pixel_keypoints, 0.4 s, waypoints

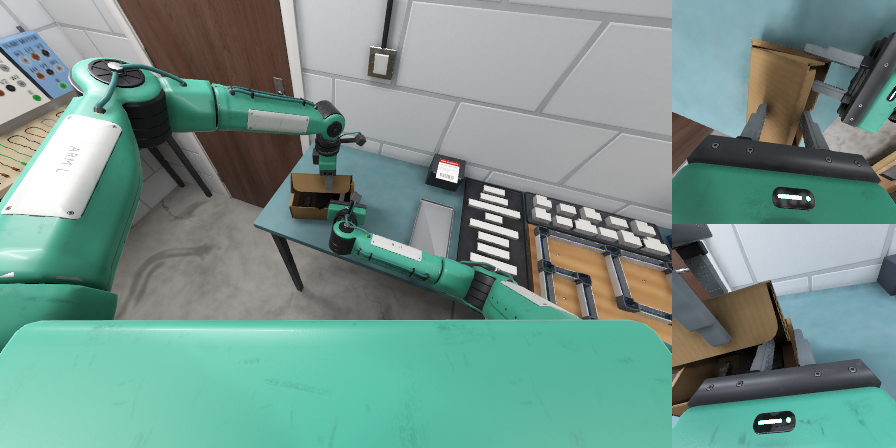R 44 -98 754, 12 -65 75, 99 15 -3, 30. L -21 -144 729, 0 53 85, -3 85 -53, 50. Base. Head 0 56. Camera 671, 0 -56 -83

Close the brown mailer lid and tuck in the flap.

R526505447519467455534470453 L490419494492459529492433500 B500500500 E500500
